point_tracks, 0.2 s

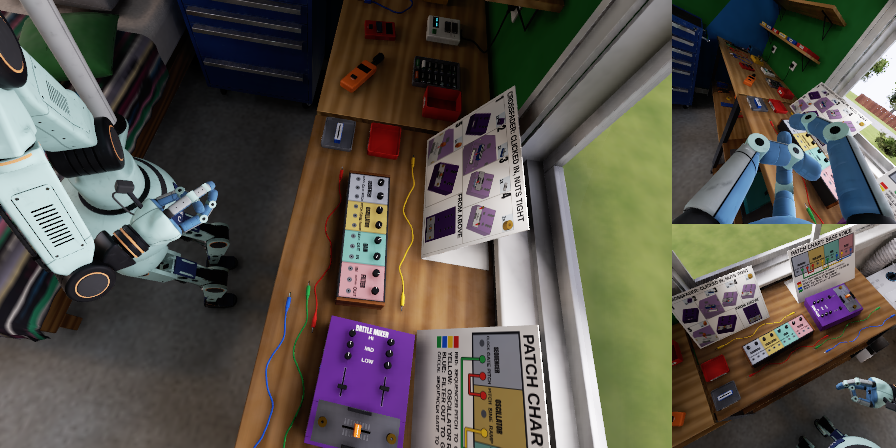R -262 -71 680, 67 -62 41, 74 63 -24, 23, tips 0 28 102, 13 8 147, -13 8 147. Base. Camera 1759, 6 -42 -90
0: (152.3, 224.9, 0.631)
1: (198.5, 181.4, 0.685)
2: (212.3, 194.5, 0.675)
3: (0.000, 0.028, 0.102)
4: (0.013, 0.008, 0.147)
5: (-0.013, 0.008, 0.147)
base: (0.000, 0.000, 0.000)

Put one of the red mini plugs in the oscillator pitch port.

0: (158.2, 228.6, 0.623)
1: (202.2, 186.2, 0.690)
2: (216.8, 197.0, 0.678)
3: (0.000, 0.029, 0.102)
4: (0.014, 0.008, 0.147)
5: (-0.014, 0.008, 0.147)
